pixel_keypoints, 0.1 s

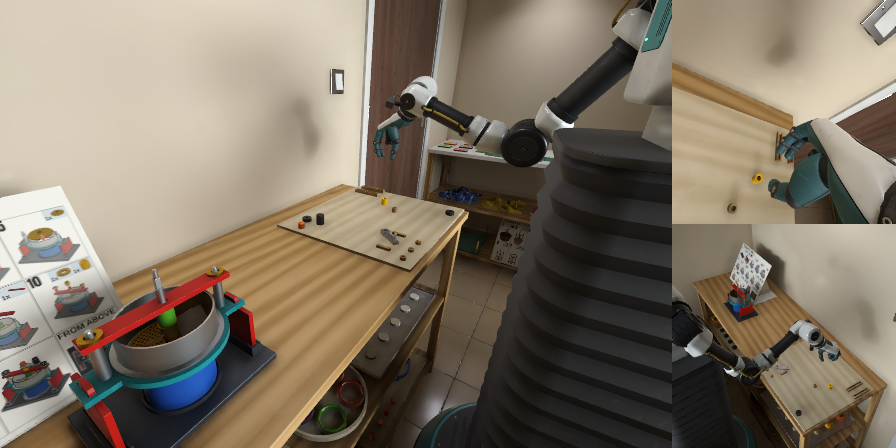R 165 -230 1056, -1 91 42, -60 -34 73, 35, tips 15 22 124, 24 72 125, 7 72 125, -10 40 66, -22 39 59. Base. Camera 425, 2 -91 -41

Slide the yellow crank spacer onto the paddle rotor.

R552356539557413535542408538t500500500i500499500m500500500r500500500l501500499 B500500500
